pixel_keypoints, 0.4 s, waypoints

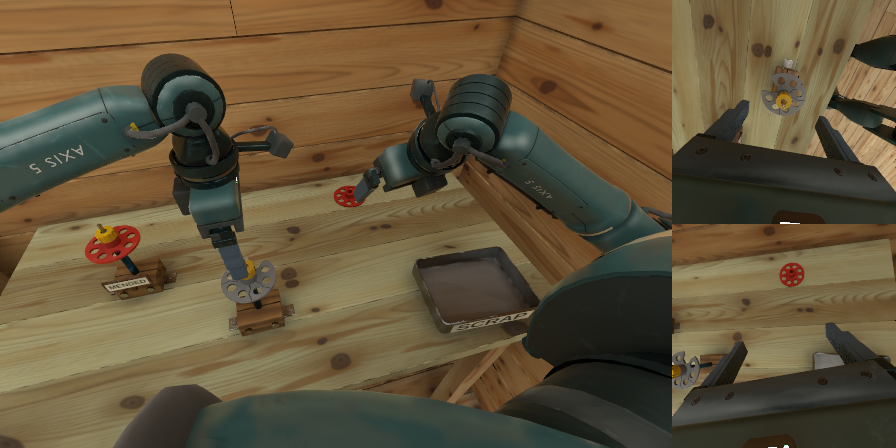R 93 -65 514, -22 22 95, 91 -30 28, 110. L -141 25 441, 1 69 72, 27 69 -67, 93. Base. Head -25 46. Camera 1353, 0 -70 -71

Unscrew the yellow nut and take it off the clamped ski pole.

L387481611409588637407541550 B500500500
